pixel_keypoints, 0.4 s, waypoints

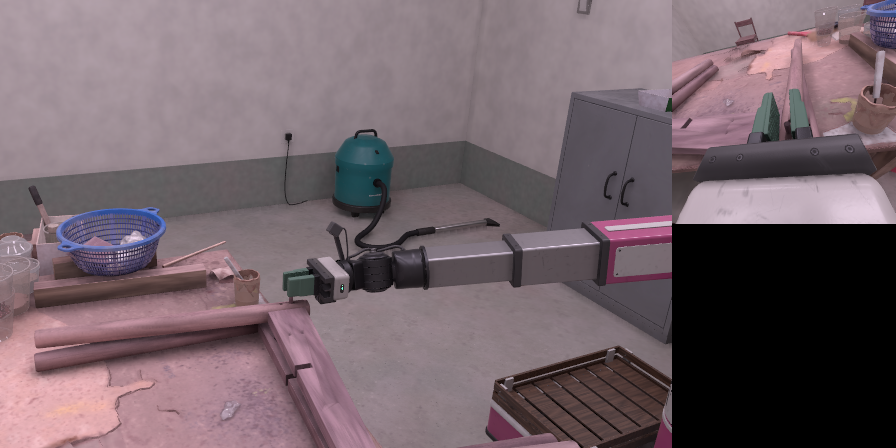R -87 116 1302, -91 10 -40, -41 -36 84, 16. Camera 707, 5 -93 -37

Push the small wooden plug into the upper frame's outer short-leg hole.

R510575499456590505453584494
